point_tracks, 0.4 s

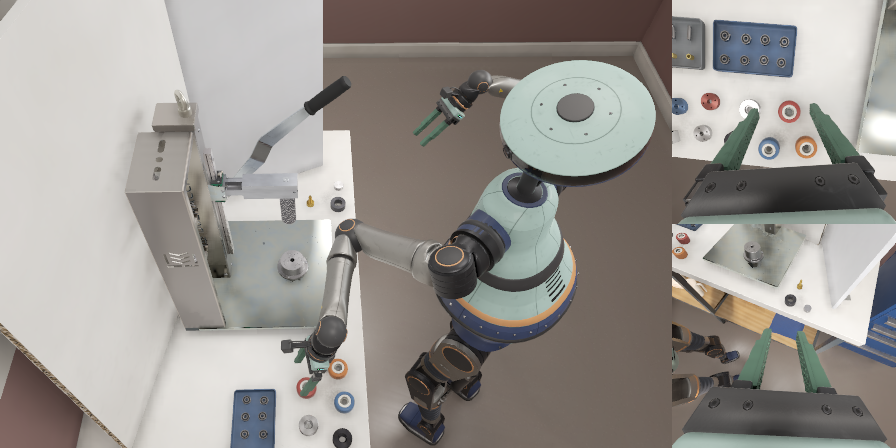R 253 -259 1739, -67 61 42, -36 -76 54, 36. L -85 375 1446, -33 61 72, -21 -79 57, 75. Camera 2372, 2 -58 -81
0: (450.1, 107.9, 1.688)
1: (424.0, 142.4, 1.724)
2: (415.8, 129.6, 1.754)
10: (315.5, 352.9, 1.359)
11: (297.4, 356.9, 1.473)
12: (304.2, 392.9, 1.419)

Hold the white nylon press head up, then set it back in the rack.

done
